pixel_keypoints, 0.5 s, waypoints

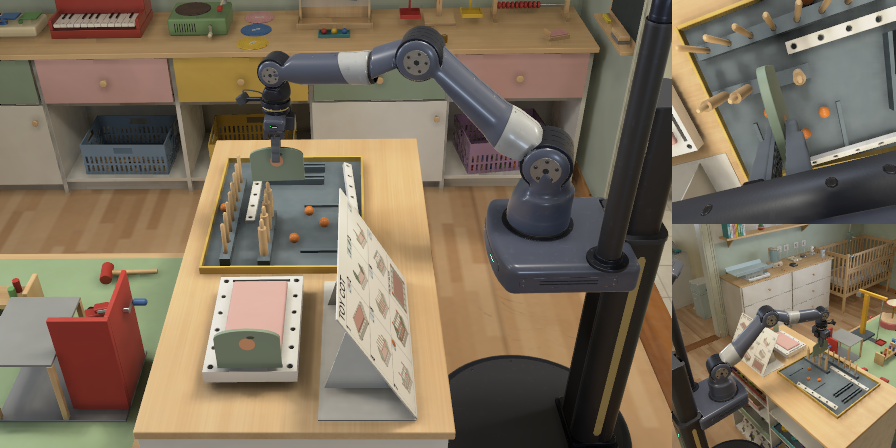R -146 -166 1915, -4 83 55, 2 -55 83, 7. Base. Camera 1196, -2 -81 -58

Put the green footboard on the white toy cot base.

R421399420423474422424467420 B500500500
